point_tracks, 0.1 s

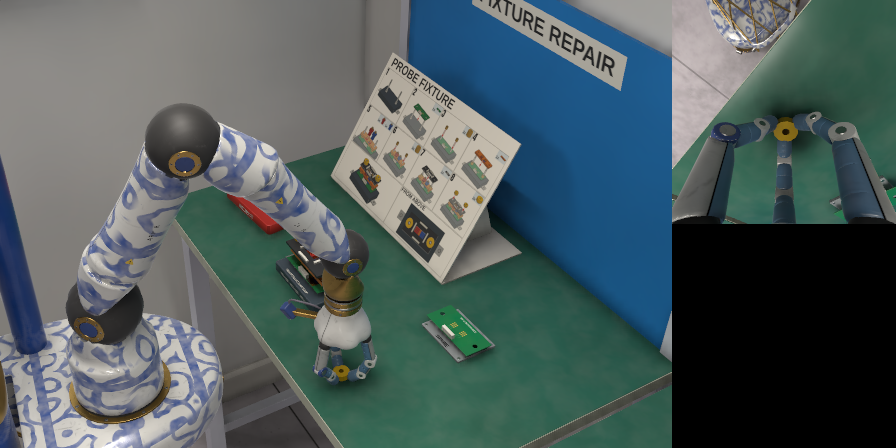R 9 245 1537, -1 80 60, 71 -42 57, 20, tips 0 -17 146, 17 10 146, -15 9 146. Base. Camera 1131, 0 -80 -60
0: (341.8, 317.4, 1.465)
1: (331.7, 377.0, 1.526)
2: (348.9, 364.8, 1.548)
3: (0.000, -0.017, 0.146)
4: (0.017, 0.010, 0.146)
5: (-0.015, 0.009, 0.146)
base: (0.000, 0.000, 0.000)

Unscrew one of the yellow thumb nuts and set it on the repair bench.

0: (341.4, 319.3, 1.468)
1: (334.9, 376.6, 1.533)
2: (345.7, 368.7, 1.547)
3: (0.001, -0.004, 0.140)
4: (-0.001, -0.001, 0.136)
5: (0.000, 0.002, 0.138)
